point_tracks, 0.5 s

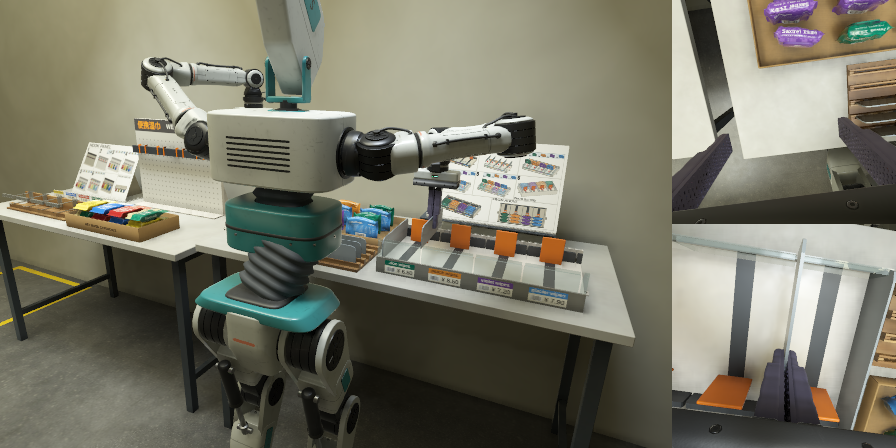R 296 -1 1344, -2 95 30, -90 -14 41, 2. L -280 -233 1532, -2 95 30, 91 14 -40, 128. Base. Camera 531, 2 -95 -30
0: (435.1, 184.3, 1.308)
1: (435.4, 223.3, 1.340)
2: (428.3, 222.3, 1.349)
10: (253.3, 120.7, 1.496)
11: (272.7, 157.7, 1.502)
12: (237.3, 154.3, 1.562)
base: (0.000, 0.000, 0.000)

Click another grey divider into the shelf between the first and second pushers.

0: (434.1, 199.1, 1.326)
1: (434.1, 237.3, 1.358)
2: (427.7, 236.2, 1.366)
10: (253.2, 120.7, 1.496)
11: (272.7, 157.7, 1.502)
12: (237.3, 154.3, 1.562)
